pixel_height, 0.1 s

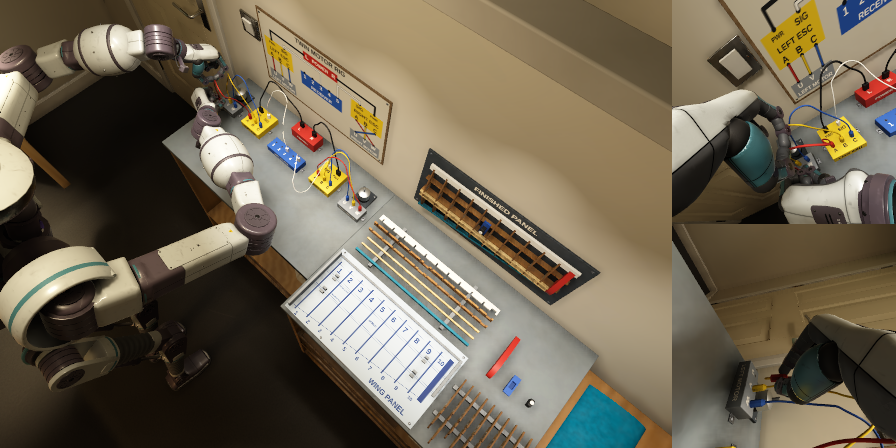R -447 1328 1152, 37 64 67, -69 -30 66, 0, tips 21 46 153, 24 73 155, 9 54 87. L -435 1201 1133, 0 100 0, -69 0 -72, 0, tips 28 -50 134, 34 -65 135, 9 -55 79. Base. Camera 1421, -1 90 43, 100 1 0

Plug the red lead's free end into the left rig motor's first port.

Rt501509497i501491497m500500496 L212078220500500500502t496510499i492488500m500499510 B500500500
